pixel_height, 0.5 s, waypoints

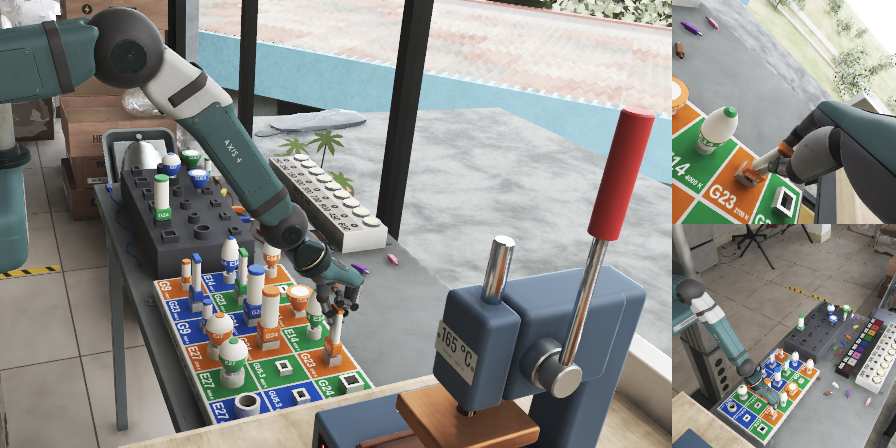R 65 661 1021, 3 100 2, 91 -3 41, 0, tips 15 38 124, 16 54 126, 6 45 63. Base. Camera 787, 4 42 90, 100 -10 0

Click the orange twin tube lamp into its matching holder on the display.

R335320119500500500500t504524490i505476488m500500500 B500500500
